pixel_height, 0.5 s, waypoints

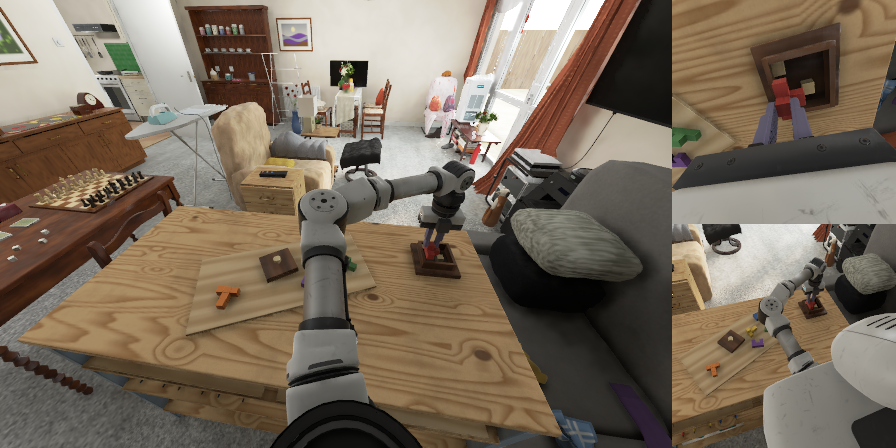R 295 481 503, -1 100 0, 99 1 -12, 19. Base. Camera 575, 0 63 78, 100 0 0

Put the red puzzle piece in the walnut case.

R430243087500500500494
